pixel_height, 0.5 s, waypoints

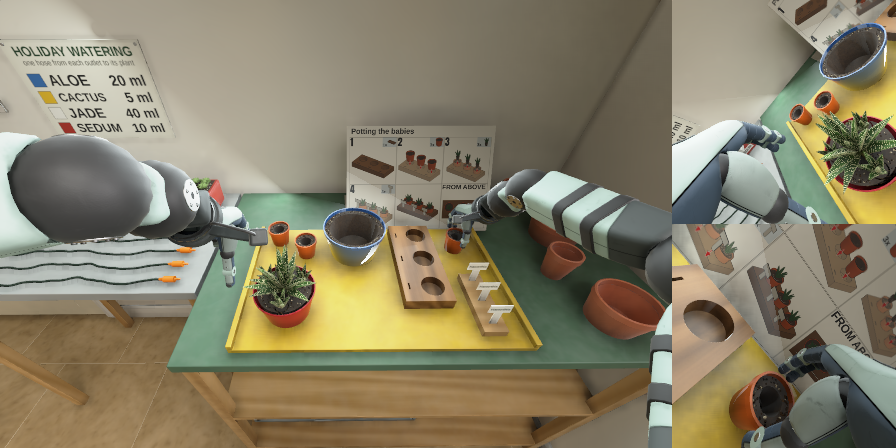R 319 482 531, 0 100 -1, -1 1 100, 65, tips 13 1 105, 20 78 105, 5 78 105, -8 34 56. L -157 319 301, 0 100 0, 6 0 -100, 81, tips 13 11 103, 20 -89 104, 5 -89 105, -8 -34 55. Base. Camera 550, 0 64 76, 100 0 0

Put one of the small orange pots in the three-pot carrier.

R455236056500500499498t500501500i500497500m500498500r500500500 L236254231500500500500t500500500i500500500m500500500r500500501 B500500500
